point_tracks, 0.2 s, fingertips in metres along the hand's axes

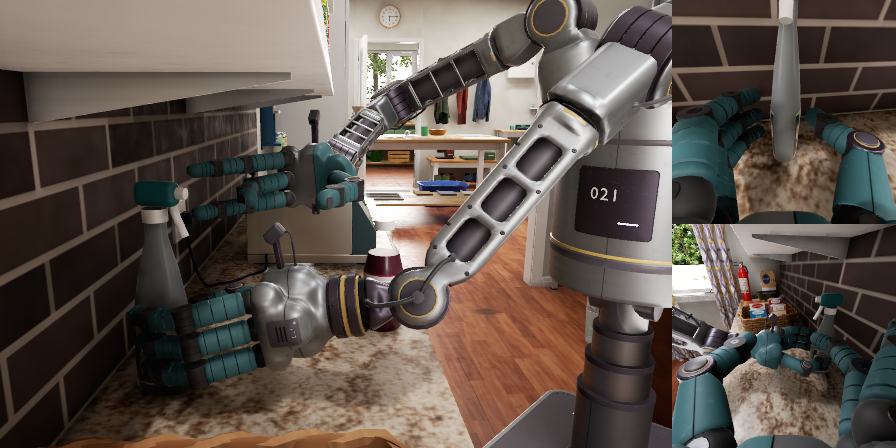R -75 -42 846, -22 28 -93, -97 -4 22, 95, tips 0 -63 232, 37 164 207, 0 60 235, -37 164 206. L -231 142 749, -98 13 17, 14 -22 97, 75, tips 0 52 232, 37 -50 235, 0 -50 235, -37 -50 235. Camera 398, 0 -98 -22
0: (307.9, 181.0, 0.958)
1: (322.5, 197.7, 0.833)
2: (253.5, 195.4, 0.858)
3 thumb: (0.000, -0.063, 0.232)
4 index: (0.037, 0.164, 0.207)
5 middle: (0.000, 0.060, 0.235)
6 ring: (-0.037, 0.164, 0.206)
10: (251.6, 314.9, 0.728)
11: (184.4, 311.0, 0.794)
12: (154.9, 338.2, 0.703)
13 thumb: (0.000, 0.052, 0.232)
14 index: (0.037, -0.050, 0.235)
15 middle: (0.000, -0.050, 0.235)
16 ring: (-0.037, -0.050, 0.235)

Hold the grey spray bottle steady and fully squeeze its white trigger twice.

0: (308.0, 180.9, 0.958)
1: (322.7, 197.7, 0.833)
2: (253.3, 195.3, 0.859)
5 middle: (0.000, 0.061, 0.235)
6 ring: (-0.037, 0.163, 0.206)
10: (264.9, 313.2, 0.724)
11: (197.4, 308.5, 0.794)
12: (167.1, 337.4, 0.697)
13 thumb: (0.000, 0.058, 0.232)
14 index: (0.037, -0.055, 0.235)
15 middle: (0.000, -0.055, 0.235)
16 ring: (-0.037, -0.054, 0.235)
